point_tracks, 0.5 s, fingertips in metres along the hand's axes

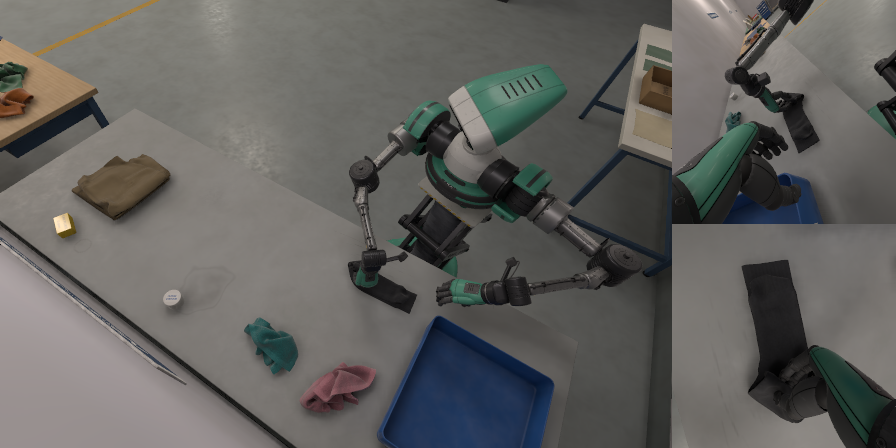R 108 164 1255, -17 -20 97, 10 97 22, 5, tips 15 38 124, 21 58 125, 4 58 125, -13 53 122, -27 55 109. L 365 233 1063, -6 57 82, 90 38 -20, 52, tips 15 -13 124, 21 -81 125, 4 -81 125, -13 -81 121, -27 -83 109. Base. Camera 1161, 5 -57 -82
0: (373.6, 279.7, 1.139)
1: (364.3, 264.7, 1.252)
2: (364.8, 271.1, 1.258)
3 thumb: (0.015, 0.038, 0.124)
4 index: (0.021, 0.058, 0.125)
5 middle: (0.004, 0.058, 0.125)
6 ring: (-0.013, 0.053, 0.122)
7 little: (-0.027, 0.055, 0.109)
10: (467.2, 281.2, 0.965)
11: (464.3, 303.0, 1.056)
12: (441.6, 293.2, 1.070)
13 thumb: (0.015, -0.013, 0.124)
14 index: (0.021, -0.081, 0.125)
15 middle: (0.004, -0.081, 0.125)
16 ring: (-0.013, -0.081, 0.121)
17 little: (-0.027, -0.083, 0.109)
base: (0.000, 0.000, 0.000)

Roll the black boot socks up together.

0: (373.5, 276.3, 1.133)
1: (364.6, 266.6, 1.252)
2: (365.6, 274.7, 1.253)
3 thumb: (0.015, 0.033, 0.124)
4 index: (0.021, 0.060, 0.125)
5 middle: (0.004, 0.061, 0.125)
6 ring: (-0.013, 0.060, 0.122)
7 little: (-0.027, 0.062, 0.109)
10: (467.3, 281.2, 0.965)
11: (464.3, 302.9, 1.056)
12: (441.6, 293.1, 1.070)
15 middle: (0.004, -0.081, 0.126)
16 ring: (-0.013, -0.080, 0.121)
